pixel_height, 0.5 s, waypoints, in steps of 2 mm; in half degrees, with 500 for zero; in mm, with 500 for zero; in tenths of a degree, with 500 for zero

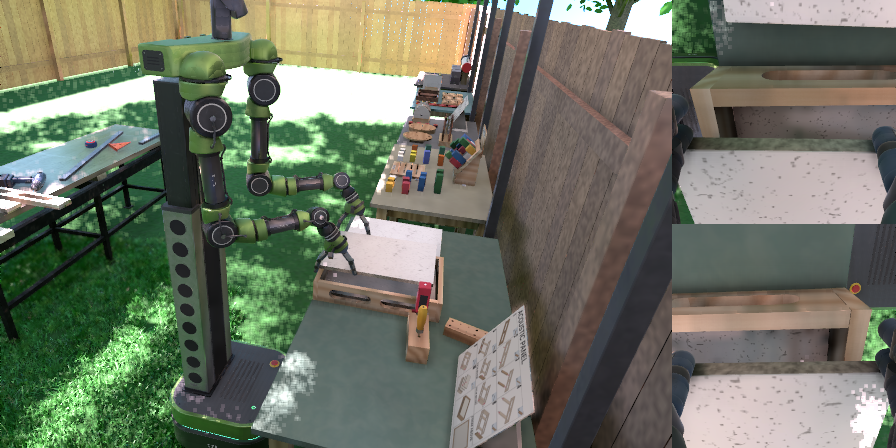R 51 937 1433, 4 100 6, -99 3 17, 126, tips 0 -75 145, 12 73 146, -12 74 147. L 129 935 1745, 1 100 -7, 95 -3 -31, 126, tips 0 74 146, 12 -74 146, -12 -74 147. Base. Camera 1867, 3 46 89, 100 -6 0

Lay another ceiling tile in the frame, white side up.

R335267467502496498500t500500499i500500500m500494501 L351231467498503499500t500507497i500501500m500501500 B500500500
